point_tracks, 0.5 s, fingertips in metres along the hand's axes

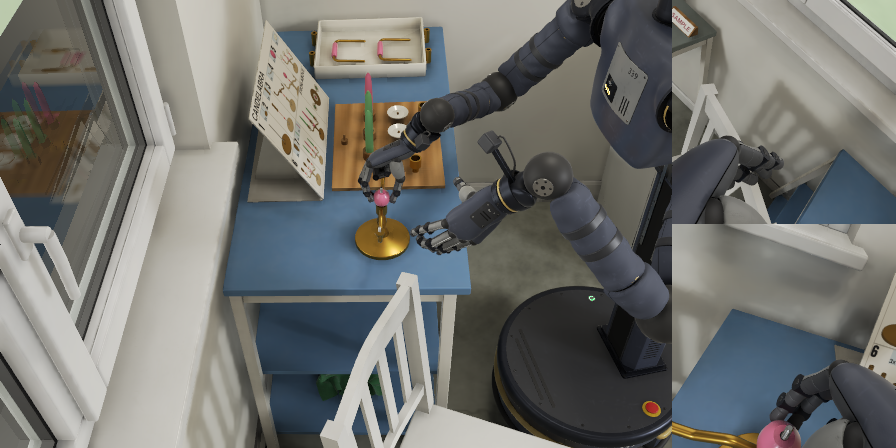R 102 -62 1714, -4 89 45, -98 -12 16, 31, tips 15 23 124, 24 69 125, 6 69 125, -10 43 56, -22 42 51. L 177 -27 1323, -36 -13 92, 61 -78 12, 96, tips 15 12 123, 21 -106 124, 4 -106 125, -13 -107 122, -28 -104 102. Base. Camera 1332, -6 -70 -72
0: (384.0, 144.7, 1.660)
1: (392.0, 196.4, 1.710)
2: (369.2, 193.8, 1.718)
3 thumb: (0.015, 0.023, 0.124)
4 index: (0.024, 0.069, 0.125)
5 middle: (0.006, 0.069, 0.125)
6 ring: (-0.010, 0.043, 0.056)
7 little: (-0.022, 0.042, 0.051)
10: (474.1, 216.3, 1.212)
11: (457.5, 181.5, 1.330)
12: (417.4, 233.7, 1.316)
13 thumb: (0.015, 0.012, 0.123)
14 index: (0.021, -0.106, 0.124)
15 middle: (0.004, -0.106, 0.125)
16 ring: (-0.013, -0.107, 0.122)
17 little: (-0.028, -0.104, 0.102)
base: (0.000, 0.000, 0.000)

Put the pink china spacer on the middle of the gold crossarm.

0: (384.1, 144.8, 1.660)
1: (395.7, 196.9, 1.709)
2: (365.6, 193.4, 1.720)
3 thumb: (0.015, 0.014, 0.125)
4 index: (0.024, 0.078, 0.125)
5 middle: (0.006, 0.079, 0.125)
6 ring: (-0.010, 0.042, 0.059)
7 little: (-0.022, 0.040, 0.054)
10: (474.2, 216.2, 1.212)
11: (457.6, 181.4, 1.330)
12: (417.4, 233.6, 1.316)
